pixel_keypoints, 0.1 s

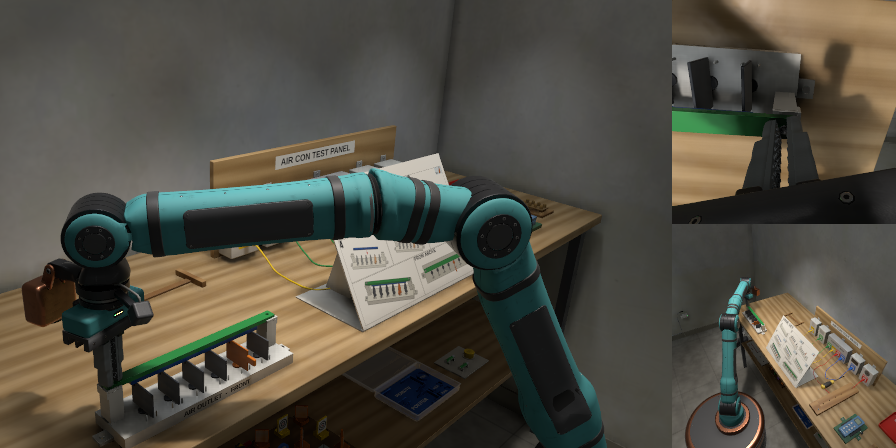R -326 217 926, -6 93 36, -43 30 -85, 8. Base. Camera 649, 6 -93 -36

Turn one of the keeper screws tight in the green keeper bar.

R269611501282719494268724508 B500500500
